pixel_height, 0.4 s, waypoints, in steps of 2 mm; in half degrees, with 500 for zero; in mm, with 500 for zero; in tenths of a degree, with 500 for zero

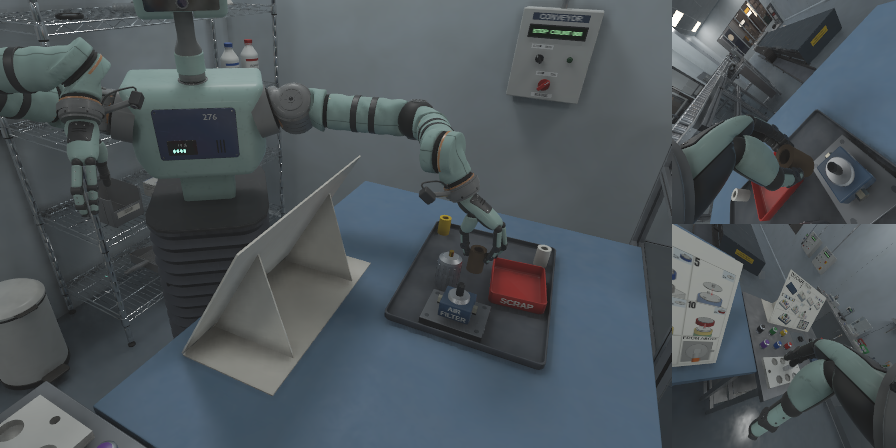R -372 321 632, 0 100 0, 19 0 -98, 81, tips 13 -10 103, 18 89 104, 3 89 105. L 276 454 682, 0 100 0, -89 0 45, 24, tips 13 -20 104, 20 -57 106, 5 -57 105. Base. Camera 1454, 1 50 86, 100 -2 0

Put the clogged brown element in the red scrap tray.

R099193567 L510245492500500500485t502487497i499507498m500505498
